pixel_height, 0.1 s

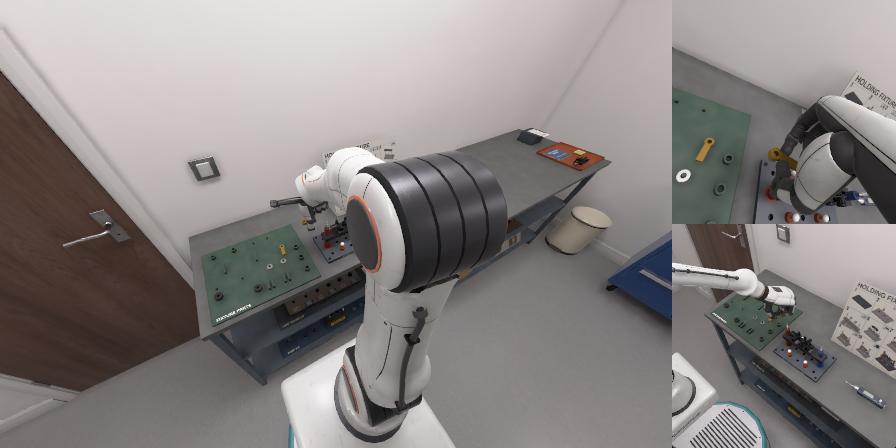R -98 590 603, 0 100 0, -18 0 98, 1, tips 25 50 154, 26 81 156, 9 64 89, -15 61 79, -31 59 72. Base. Head -28 45. Camera 745, 0 70 71, 100 0 0

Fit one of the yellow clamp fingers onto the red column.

R315220160500491499499t501504498i501495498m500500500r500501500l501499501 B500500500 E500500
